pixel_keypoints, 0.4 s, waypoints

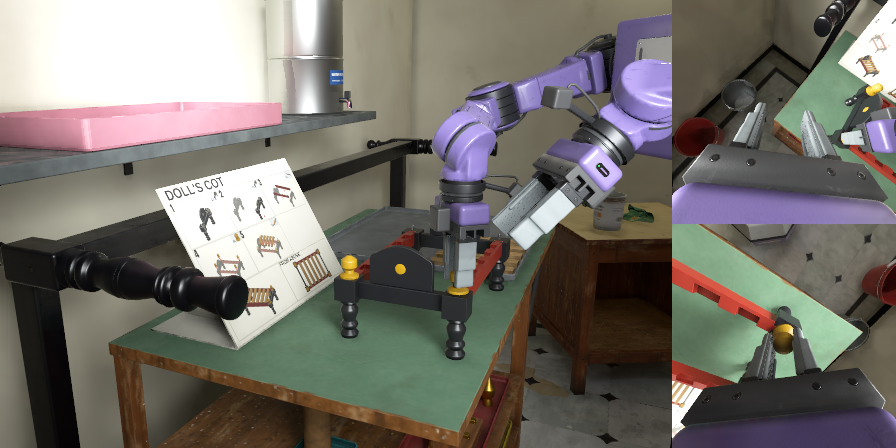R 193 81 912, 1 97 25, 26 24 -94, 27. L 213 5 691, -70 70 14, -5 -25 97, 50. Base. Camera 1204, -1 -97 -25

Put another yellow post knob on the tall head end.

R623465500620573487620579514 L751397500
